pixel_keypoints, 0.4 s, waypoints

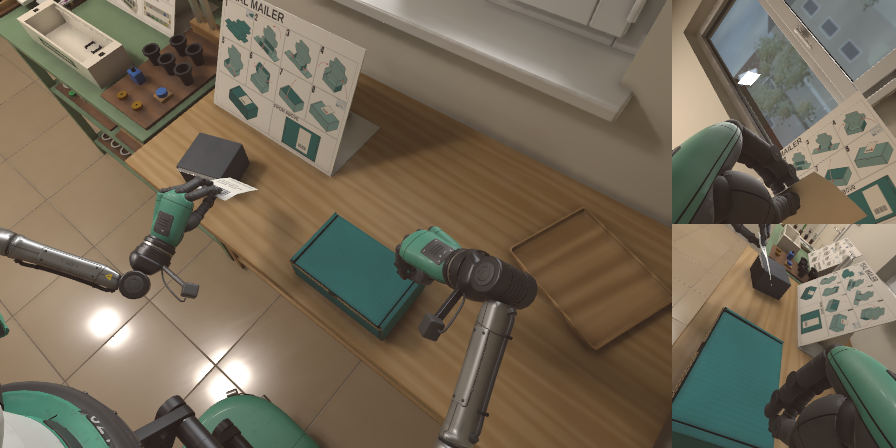R 126 83 769, -2 39 92, -64 -71 28, 0, tips 15 42 124, 24 50 125, 6 51 125, -10 41 60, -21 41 55. L -241 -61 890, 44 -45 78, -13 82 55, 0, tips 15 -41 124, 23 -52 125, 6 -52 125, -10 -43 56, -22 -41 51. Base. Camera 870, -9 -50 -86

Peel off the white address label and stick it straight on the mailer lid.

R587536500t500503499i500498499m501499499r500499500l501500499 L373522458417486460418473459t501489496i499506498m499506496r500500500l500500500 B500500500
